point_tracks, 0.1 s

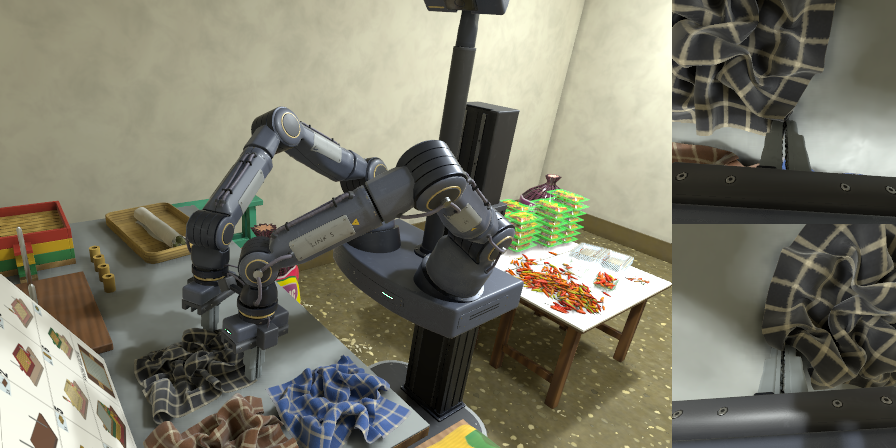R -257 220 964, -9 94 34, -41 27 -87, 2. L -151 269 864, -11 93 35, 72 -17 67, 3. Base. Camera 1390, 7 -92 -39
0: (209.3, 278.1, 0.924)
1: (212.5, 328.2, 0.974)
2: (205.6, 333.3, 0.955)
10: (255.8, 313.6, 0.822)
11: (257.6, 367.7, 0.872)
12: (247.1, 372.4, 0.857)
base: (0.000, 0.000, 0.000)

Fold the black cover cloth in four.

0: (209.4, 278.9, 0.924)
1: (212.9, 328.7, 0.975)
2: (205.7, 334.1, 0.955)
10: (255.6, 314.9, 0.823)
11: (257.6, 368.7, 0.873)
12: (246.8, 373.6, 0.857)
